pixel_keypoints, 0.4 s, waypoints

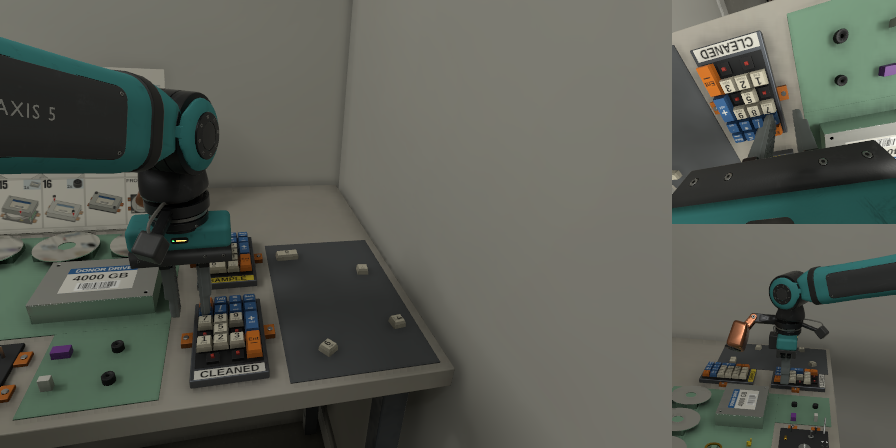R -186 102 536, -6 89 45, -97 6 -24, 25. Camera 379, 7 -89 -45

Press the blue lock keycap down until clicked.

R345483495374608495333612492
